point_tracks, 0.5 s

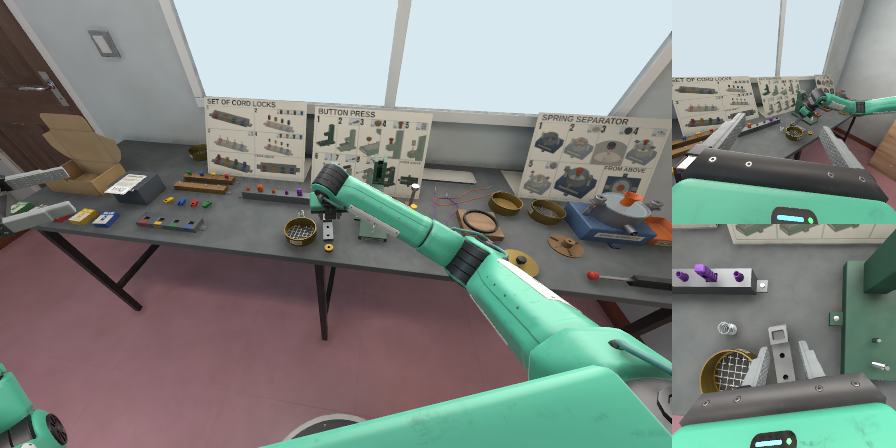R -20 -27 786, -3 35 94, 100 -4 4, 43. L -483 -59 430, 76 -40 51, 64 58 -50, 110. Camera 588, 0 -71 -70
0: (329.1, 197.9, 0.673)
1: (319.0, 214.8, 0.784)
2: (338.7, 214.1, 0.787)
10: (-47.4, 215.7, 0.368)
11: (62.4, 210.0, 0.397)
12: (56.4, 171.5, 0.462)

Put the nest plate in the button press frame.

0: (326.4, 200.1, 0.669)
1: (317.2, 216.8, 0.780)
2: (336.1, 216.1, 0.783)
10: (-47.3, 215.6, 0.369)
11: (62.5, 209.9, 0.397)
12: (56.5, 171.5, 0.462)
